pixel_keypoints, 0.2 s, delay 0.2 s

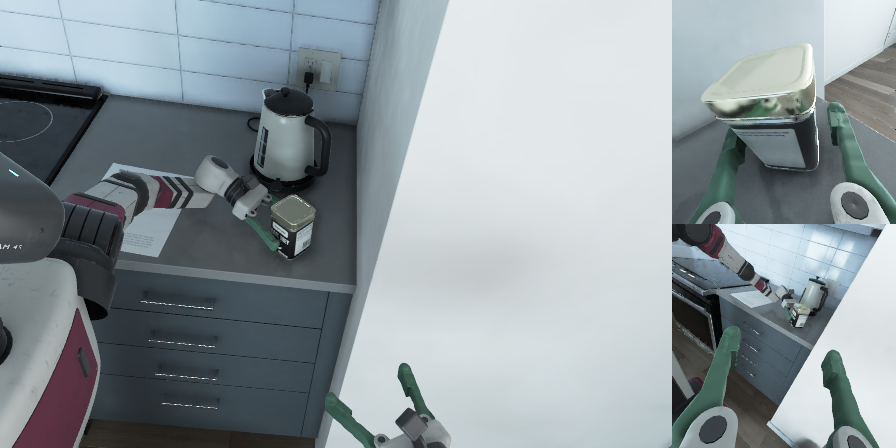R 46 225 720, -46 -50 73, 89 -23 41, 100. L -111 11 1193, 80 60 -2, -45 57 -68, 100. Camera 1807, 13 -71 -69

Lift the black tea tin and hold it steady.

R584852500 L409458500441521511459490489
